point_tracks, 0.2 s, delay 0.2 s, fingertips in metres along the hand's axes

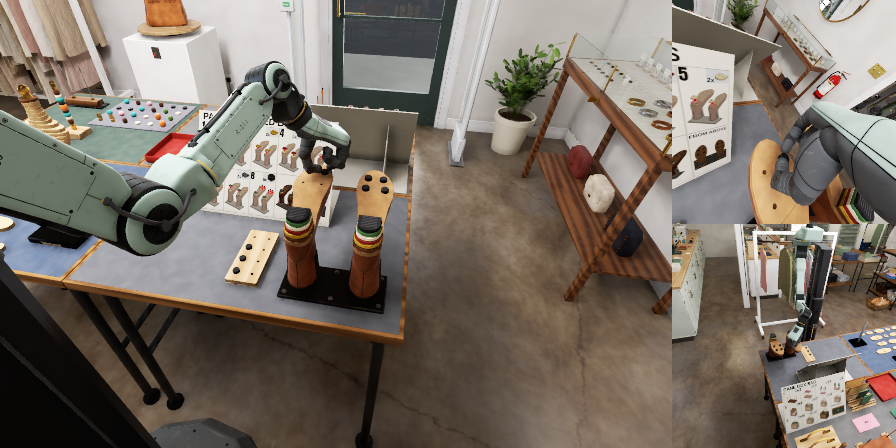R -23 -126 882, -2 77 64, 93 -22 29, 4, tips 23 37 129, 25 68 132, 8 54 76, -14 52 67. Base. Camera 714, 1 -76 -65
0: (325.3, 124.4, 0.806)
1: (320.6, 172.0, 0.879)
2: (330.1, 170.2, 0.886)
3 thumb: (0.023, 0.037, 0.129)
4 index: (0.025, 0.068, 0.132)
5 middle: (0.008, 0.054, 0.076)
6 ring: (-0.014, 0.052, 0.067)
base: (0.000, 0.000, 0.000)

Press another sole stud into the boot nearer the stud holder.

0: (325.3, 125.3, 0.807)
1: (321.5, 172.6, 0.881)
2: (329.3, 171.1, 0.887)
3 thumb: (0.024, 0.046, 0.125)
4 index: (0.026, 0.059, 0.126)
5 middle: (0.008, 0.053, 0.077)
